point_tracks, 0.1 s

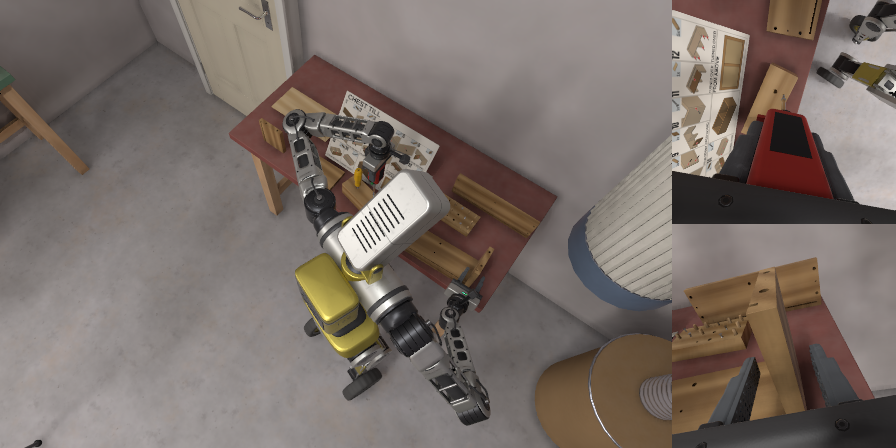R 485 181 1555, 56 -61 55, 82 52 -26, 50. L 136 -170 1479, 2 44 90, -62 71 -33, 42. Base. Camera 1580, -2 -43 -90
0: (459.2, 298.8, 1.489)
1: (464.3, 269.2, 1.564)
2: (482.2, 280.1, 1.546)
10: (378.4, 151.2, 1.371)
11: (370.4, 178.3, 1.469)
12: (381.3, 165.9, 1.489)
base: (0.000, 0.000, 0.000)

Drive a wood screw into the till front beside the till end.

0: (462.0, 294.0, 1.501)
1: (466.9, 264.9, 1.577)
2: (484.7, 275.6, 1.559)
10: (378.4, 151.1, 1.370)
11: (371.3, 177.3, 1.470)
12: (380.4, 166.9, 1.487)
